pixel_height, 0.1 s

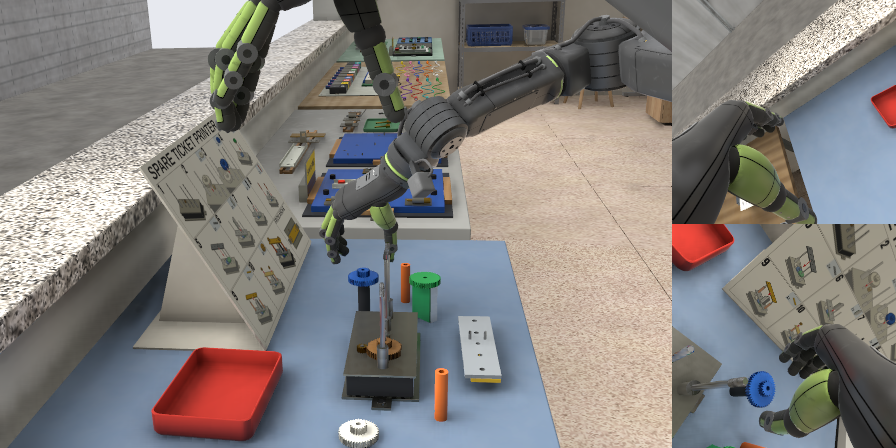R 25 408 1035, 3 97 26, -99 0 11, 55, tips 15 9 125, 21 85 126, 4 74 123, -13 78 121, -27 82 109. L -19 104 554, 0 100 0, 100 0 -5, 96, tips 15 12 123, 21 -106 124, 4 -106 125, -13 -107 122, -28 -104 102. Base. Camera 513, -1 33 94, 100 3 0

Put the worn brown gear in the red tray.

R361252105500500500512t500480498i495520498m502469458r502462457l506460473 L313107410500500500500 B500500500
